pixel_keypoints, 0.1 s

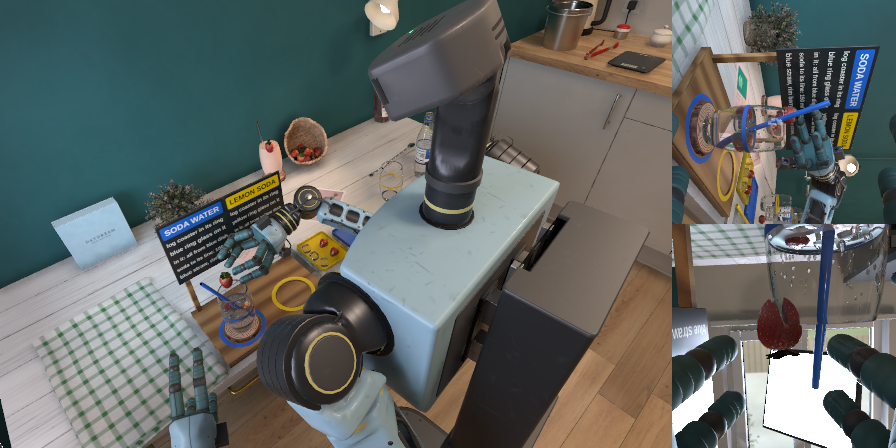R -224 93 888, -71 65 -29, 66 45 -61, 49, tips 18 -33 131, 19 32 131, -19 32 131, -19 -31 131. L -246 274 703, -28 -57 77, -1 -81 -59, 112, tips 19 66 131, 19 -66 131, -19 -66 131, -19 66 131. Base. Camera 823, -4 -76 -65

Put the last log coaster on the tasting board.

R459492515407528538433565505t500478500i500524500m500524500r500476500 L360836500350699500366764500 B500500500
